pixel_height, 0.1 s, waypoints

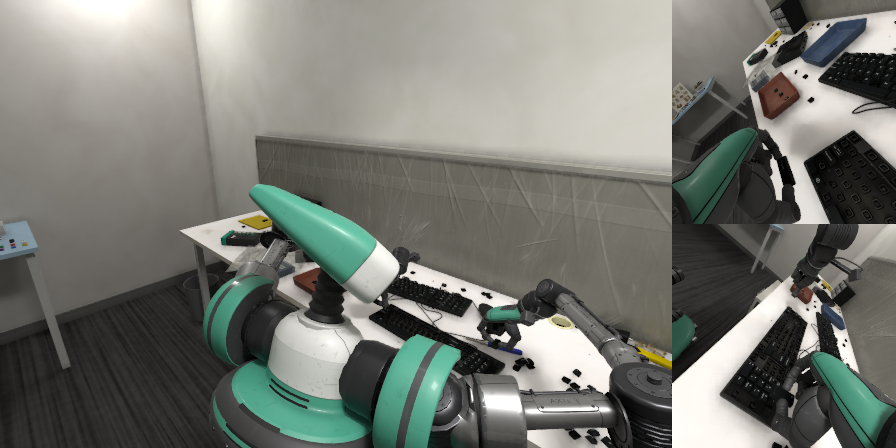R 415 612 767, 0 100 1, -66 -1 75, 4, tips 17 33 107, 19 59 108, 7 44 64, -10 42 58, -22 41 52. L 116 618 987, 0 100 0, 67 0 -74, 21, tips 17 -21 107, 17 -71 107, 6 -44 64, -10 -42 57, -22 -42 52. Base. Camera 702, 0 33 95, 100 1 0

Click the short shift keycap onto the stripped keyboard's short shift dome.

R494344091500500500497t500503499i500497499m500500500r501499500l501499501 L373302085500500500485t500496499i500504499m500500500r500500500l501501500 B498483502
